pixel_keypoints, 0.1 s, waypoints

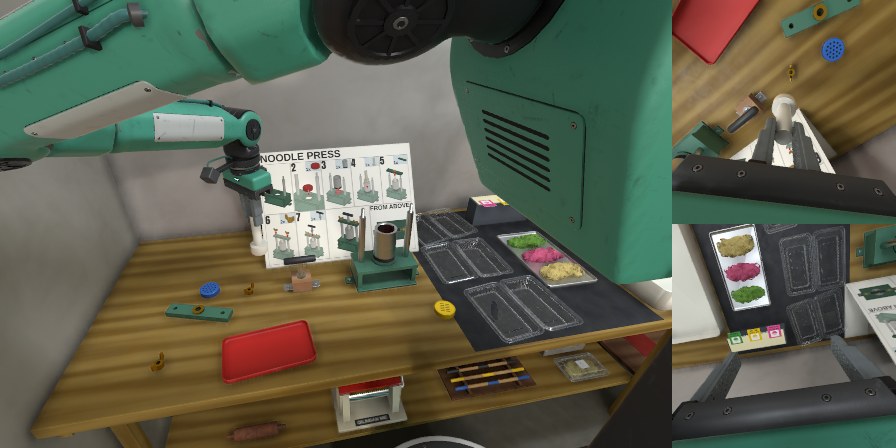R 445 -264 839, 2 85 52, -99 10 -14, 110. L -188 -13 756, 2 84 54, -77 -33 55, 20. Base. Camera 1346, -2 -85 -52

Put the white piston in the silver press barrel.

R686266500696341500650346500 L446413459449487455455491469 B500500500
